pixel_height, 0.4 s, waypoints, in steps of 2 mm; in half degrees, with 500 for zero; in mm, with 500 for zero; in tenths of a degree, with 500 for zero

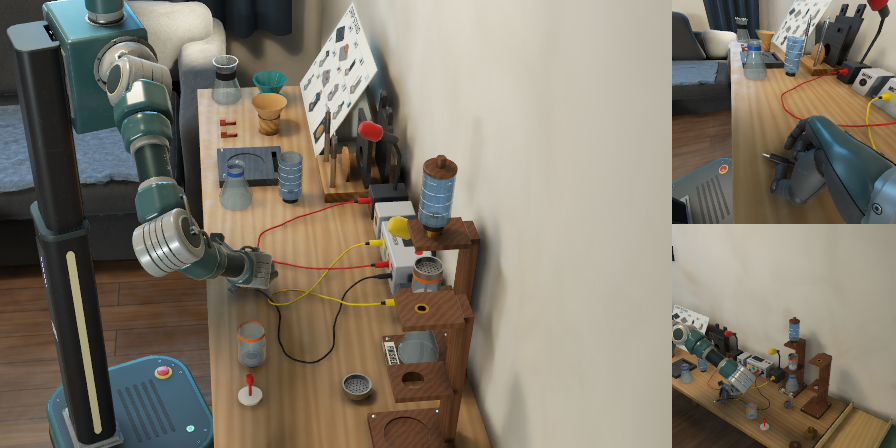R -163 1406 1675, -41 87 27, 48 -4 88, 13, tips 17 27 106, 17 67 108, 6 43 74, -10 41 66, -22 39 60. Base. Camera 2175, 2 59 80, 100 -4 0

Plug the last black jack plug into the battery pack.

R237284378500499500501t500499500i500500500m500500500r500500500l500500499 B501500501
